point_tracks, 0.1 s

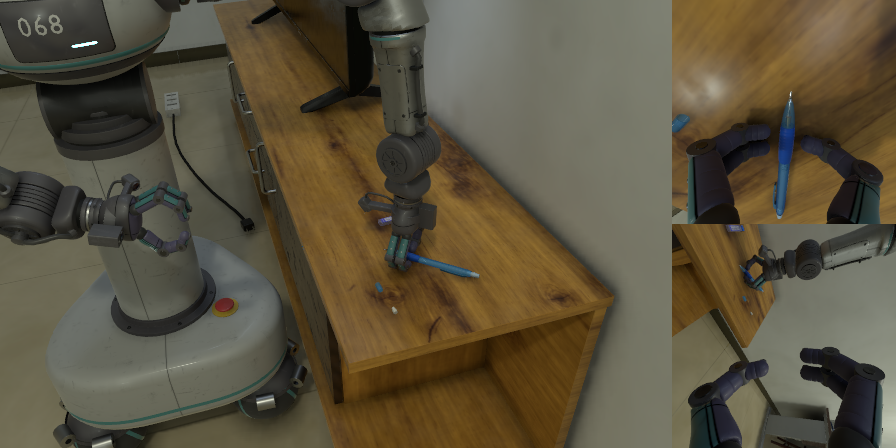R -161 1 611, 99 11 11, 15 -77 -62, 22, tips 0 -17 84, 8 17 84, -8 17 84. L 100 51 775, 6 82 57, 50 -52 69, 23, tips 0 18 84, 8 -16 85, -8 -16 85. Camera 493, -6 -82 -58
0: (79.4, 212.5, 0.599)
1: (191.3, 238.6, 0.625)
2: (190.8, 209.3, 0.598)
3: (0.000, -0.017, 0.084)
4: (0.008, 0.017, 0.084)
5: (-0.008, 0.017, 0.084)
10: (407.2, 186.8, 0.706)
11: (412.0, 250.8, 0.790)
12: (399.8, 268.0, 0.760)
13: (0.000, 0.018, 0.084)
14: (0.008, -0.016, 0.085)
15: (-0.008, -0.016, 0.085)

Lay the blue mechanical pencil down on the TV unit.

0: (79.5, 212.5, 0.599)
1: (191.3, 238.6, 0.625)
2: (190.8, 209.2, 0.598)
10: (407.3, 183.7, 0.703)
11: (412.1, 248.4, 0.787)
12: (400.0, 265.4, 0.758)
13: (0.000, 0.017, 0.084)
14: (0.008, -0.016, 0.084)
